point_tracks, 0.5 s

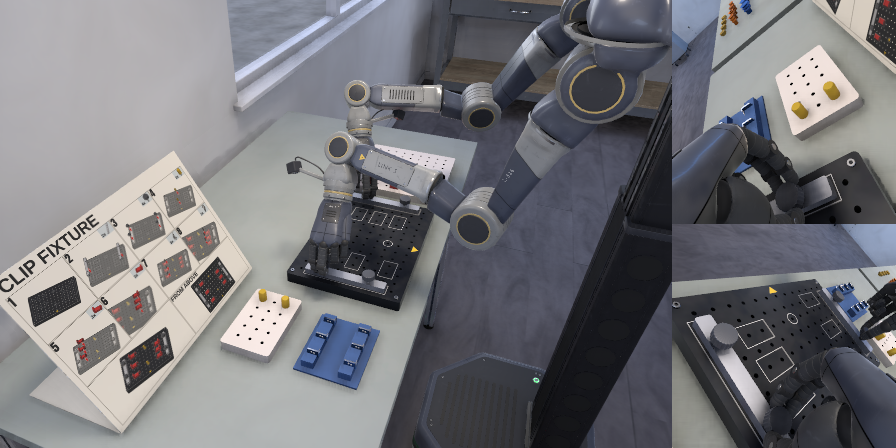R 78 -84 1258, -1 81 59, 9 59 -80, 18, tips 15 30 124, 24 64 124, 6 63 124, -10 40 64, -21 39 57. L -27 81 1031, -1 81 59, 24 -57 79, 18, tips 15 -30 124, 24 -64 125, 6 -63 124, -10 -40 63, -21 -40 57. Base. Camera 709, 1 -81 -59
0: (368.0, 147.7, 1.187)
1: (364.7, 186.0, 1.273)
2: (366.8, 194.0, 1.242)
3: (0.015, 0.030, 0.124)
4: (0.024, 0.064, 0.124)
5: (0.006, 0.063, 0.124)
6: (-0.010, 0.040, 0.064)
7: (-0.021, 0.039, 0.057)
10: (322.1, 215.0, 0.961)
11: (324.6, 256.2, 1.046)
12: (319.7, 267.8, 1.016)
13: (0.015, -0.030, 0.124)
14: (0.024, -0.064, 0.125)
15: (0.006, -0.063, 0.124)
16: (-0.010, -0.040, 0.063)
17: (-0.021, -0.040, 0.057)
base: (0.000, 0.000, 0.000)

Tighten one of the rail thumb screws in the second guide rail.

0: (367.7, 147.8, 1.186)
1: (367.3, 187.7, 1.266)
2: (364.1, 192.2, 1.249)
3: (0.017, 0.048, 0.117)
4: (0.023, 0.055, 0.122)
5: (0.006, 0.055, 0.121)
6: (-0.010, 0.040, 0.059)
7: (-0.021, 0.040, 0.054)
10: (322.0, 215.2, 0.959)
11: (325.9, 259.6, 1.037)
12: (318.5, 264.9, 1.023)
13: (0.016, -0.043, 0.120)
14: (0.023, -0.057, 0.123)
15: (0.006, -0.059, 0.122)
16: (-0.010, -0.040, 0.058)
17: (-0.021, -0.040, 0.053)
